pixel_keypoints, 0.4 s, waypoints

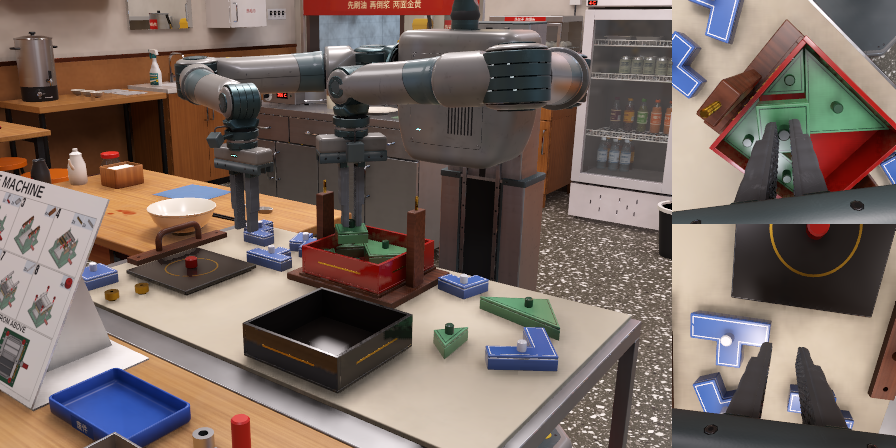R -189 1 1516, 1 96 29, -77 -17 61, 27. L 30 -9 1401, 1 96 29, 98 -6 17, 13. Base. Camera 517, -1 -96 -29

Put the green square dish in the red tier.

R407416500418502500402496500 L514425506519514505509515507 B500500500
